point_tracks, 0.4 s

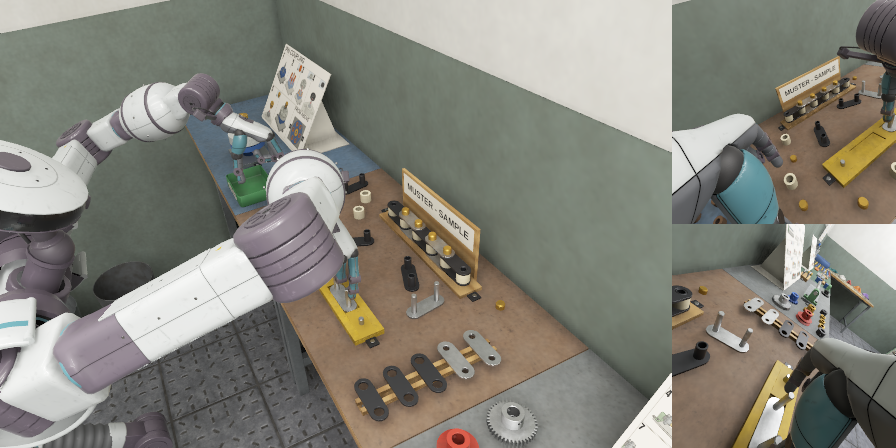R 13 124 1159, 7 82 57, 43 49 -76, 51, tips 22 8 153, 22 104 155, 9 56 79. L -195 -135 1376, 14 92 36, -98 18 -8, 59, tips 22 -3 154, 22 -109 155, 9 -55 93. Base. Camera 1693, -10 -81 -58
0: (337.3, 235.3, 1.090)
1: (334.1, 269.6, 1.186)
2: (348.2, 287.9, 1.132)
3: (0.022, 0.008, 0.153)
4: (0.022, 0.104, 0.155)
5: (0.009, 0.056, 0.079)
10: (252.1, 127.3, 1.333)
11: (246.4, 174.7, 1.372)
12: (275.9, 169.5, 1.379)
13: (0.022, -0.003, 0.154)
14: (0.022, -0.109, 0.155)
15: (0.009, -0.055, 0.093)
base: (0.000, 0.000, 0.000)

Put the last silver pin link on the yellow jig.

0: (334.6, 216.7, 1.047)
1: (327.8, 253.5, 1.143)
2: (350.9, 269.6, 1.096)
3: (0.022, 0.007, 0.153)
4: (0.022, 0.109, 0.155)
5: (0.009, 0.056, 0.086)
10: (264.9, 134.6, 1.302)
11: (259.1, 182.8, 1.343)
12: (288.9, 176.9, 1.352)
13: (0.021, -0.004, 0.153)
14: (0.022, -0.111, 0.155)
